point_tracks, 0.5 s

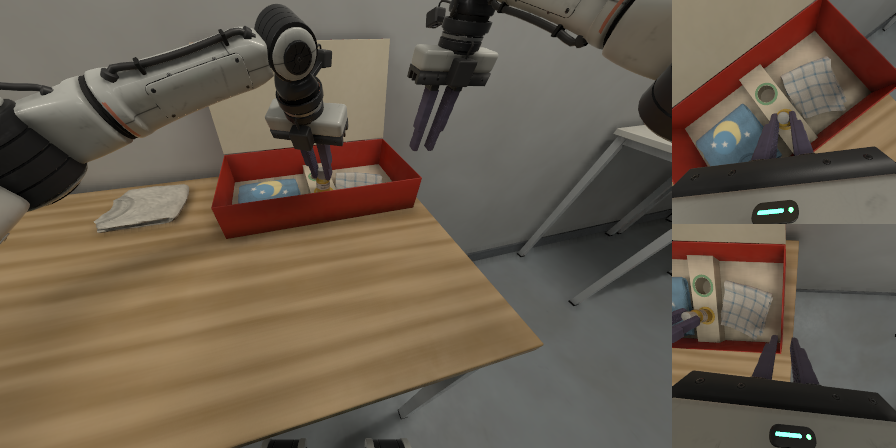R 188 -176 488, -6 67 74, 99 -6 14, 24. L -32 -118 510, 11 39 92, 96 18 -19, 20. Base. Head 0 43. Camera 1169, 0 -73 -68
0: (444.6, 79.4, 0.400)
1: (411.9, 142.6, 0.485)
2: (430.8, 142.3, 0.491)
10: (309.5, 130.9, 0.400)
11: (329.2, 172.3, 0.506)
12: (312.5, 169.9, 0.514)
base: (0.000, 0.000, 0.000)
head: (-0.001, 0.749)

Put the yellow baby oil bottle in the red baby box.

10: (309.7, 137.6, 0.408)
11: (327.8, 176.8, 0.515)
12: (313.8, 174.7, 0.522)
